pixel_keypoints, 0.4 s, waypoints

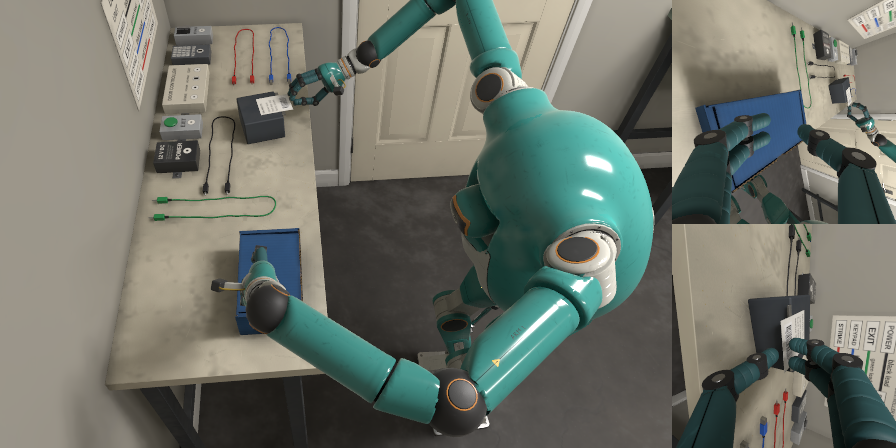R -112 -353 1508, -87 47 16, -40 -47 -78, 10, tips 0 -15 145, 12 14 147, -12 12 147. L -159 93 1040, -25 -15 96, 19 -98 -11, 30, tips 0 24 146, 12 -23 147, -12 -23 147. Base. Camera 1047, 1 -62 -78

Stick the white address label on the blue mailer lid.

R492280499457316496453309502t500507500i500491500m500492500 L425595499420550499415591500t500501500i500500500m500500500 B500500500
